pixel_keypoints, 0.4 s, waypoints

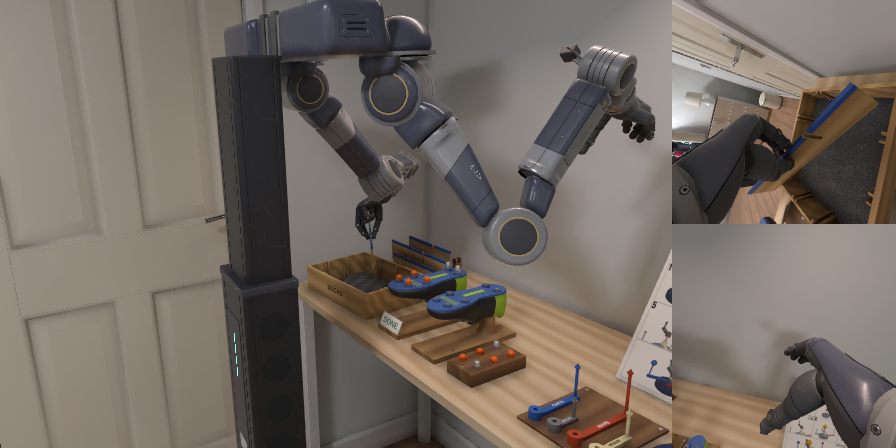R 525 -164 1109, 0 63 78, 89 -35 28, 96, tips 15 -12 123, 21 106 124, 4 106 125, -13 107 122, -28 104 102. L 102 31 1703, 3 99 -15, 100 -3 -3, 0, tips 15 -38 125, 24 -53 125, 6 -54 126, -10 -43 56, -22 -42 50. Base. Camera 664, -4 -96 -26

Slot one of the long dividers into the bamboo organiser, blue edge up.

R792297500 L510464486523521492515523485t502486495i497508497m500507496r500501500l501501501 B500500500
